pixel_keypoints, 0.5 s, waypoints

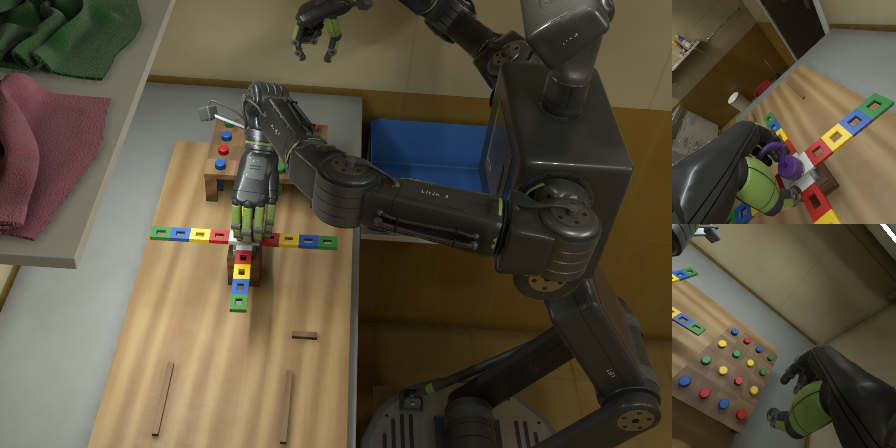R -42 -335 1670, -6 74 67, -100 -6 -2, 21, tips 15 21 125, 15 72 125, 6 43 74, -10 40 66, -21 39 59. L -159 1 1500, -6 74 67, 13 -66 74, 42, tips 15 -19 125, 21 -75 125, 4 -76 125, -13 -76 122, -27 -78 109. Base. Camera 1161, 6 -74 -67

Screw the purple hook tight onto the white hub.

R481165500t500500499i500500500m500500501r500500500l500500500 L408421500412490493405508507t501482496i500509499m500505499r500507500l500507500 B500500500
